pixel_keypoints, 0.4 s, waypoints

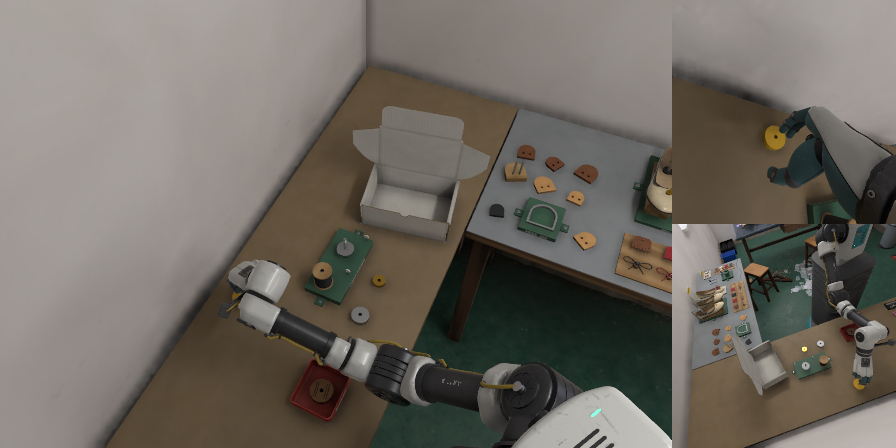R -208 174 1339, 4 58 81, -66 -60 46, 57, tips 15 11 124, 24 83 125, 6 83 125, -10 40 66, -22 39 60. Base. Camera 2051, -4 -58 -82

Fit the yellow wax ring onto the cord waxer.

R395557519413615515398577520t500501500m500500500l501500499 B500500500
